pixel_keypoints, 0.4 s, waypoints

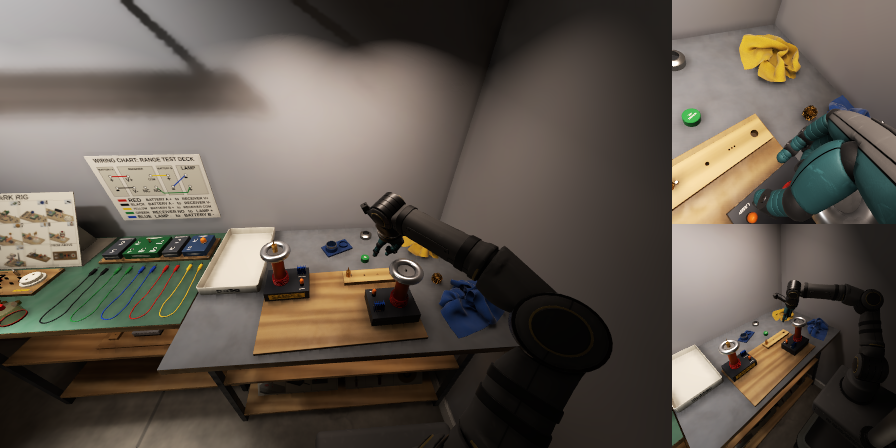R 139 88 675, -35 68 64, 88 0 48, 20, tips 13 17 104, 13 62 105, 5 37 62. Base. Head -3 34. Camera 1512, 0 -83 -56

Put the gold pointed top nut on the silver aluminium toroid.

R525554635511577655523571646t499499500i500500500m500500500 E499500
